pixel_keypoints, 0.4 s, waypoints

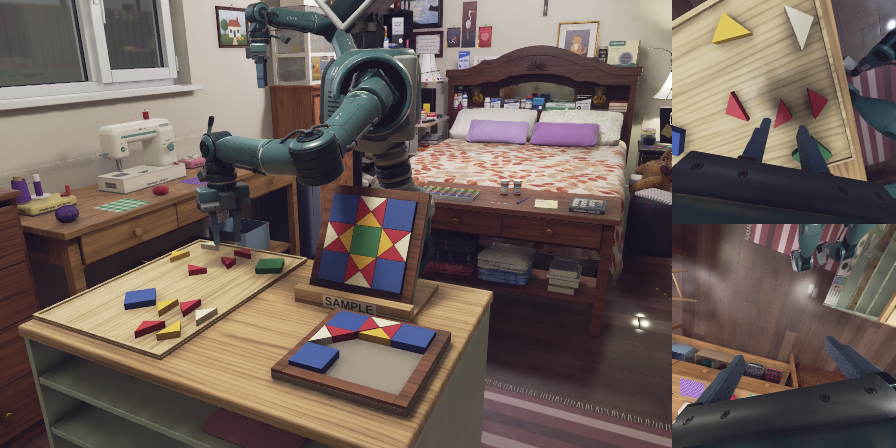R -235 -451 1679, 3 95 31, 4 31 -95, 110. L -247 32 1189, 3 95 30, 89 -16 42, 37. Base. Camera 461, -3 -95 -31

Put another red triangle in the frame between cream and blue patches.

R424230500 L388470512405541511381547511 B500500500
